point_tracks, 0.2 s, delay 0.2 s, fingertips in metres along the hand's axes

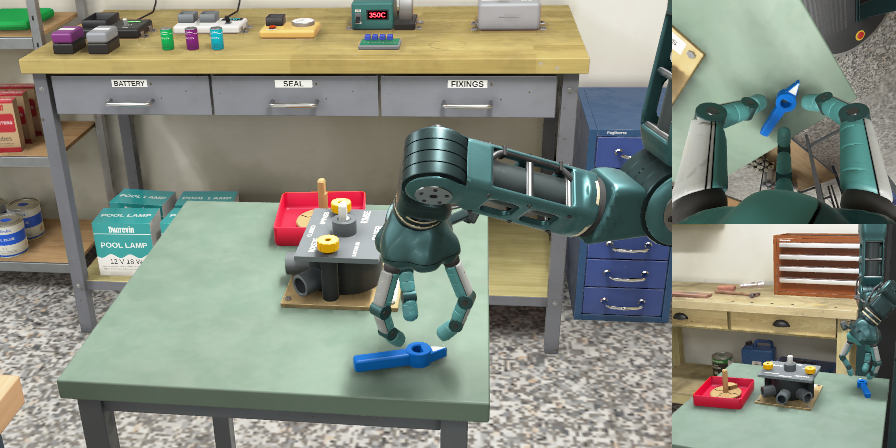R 97 120 1080, 4 90 43, 17 42 -89, 47, tips 0 -32 152, 28 16 152, -27 16 152. Base. Camera 1485, -4 -90 -43
0: (416.3, 233.2, 1.028)
1: (409.3, 309.1, 1.110)
2: (423.6, 338.2, 1.050)
3 thumb: (0.000, -0.032, 0.152)
4 index: (0.028, 0.016, 0.152)
5 middle: (-0.027, 0.016, 0.152)
base: (0.000, 0.000, 0.000)

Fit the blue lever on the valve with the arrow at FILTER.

0: (419.3, 239.2, 1.028)
1: (412.0, 315.0, 1.109)
2: (426.8, 344.2, 1.049)
